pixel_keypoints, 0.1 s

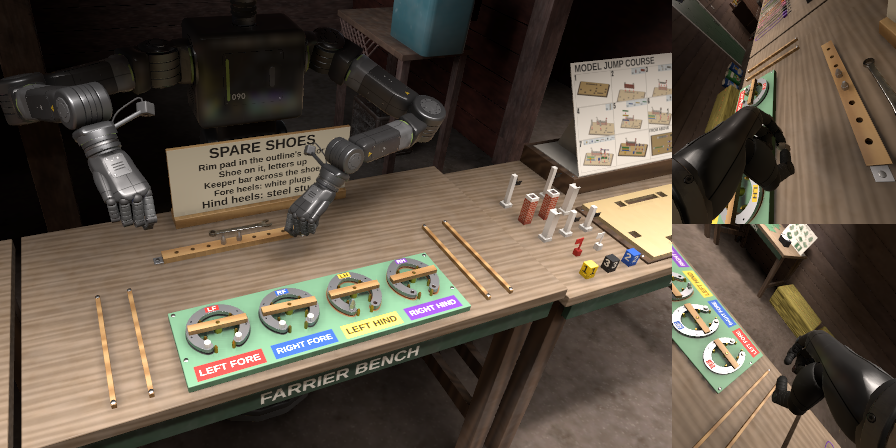R -355 0 1010, -7 80 59, 69 46 -55, 10, tips 17 29 106, 17 65 108, 7 43 74, -10 40 66, -22 39 59. L -82 26 1373, -8 80 59, 73 -36 59, 2, tips 18 -34 106, 18 -58 108, 6 -45 63, -10 -42 57, -22 -42 51. Base. Camera 920, 7 -81 -59

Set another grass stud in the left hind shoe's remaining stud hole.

R294413500t500500500i500500500m500500500r500500500l500500500 L487470475485530475481534477t501493497i501508496m500500500r500499499l501501501 B500500500
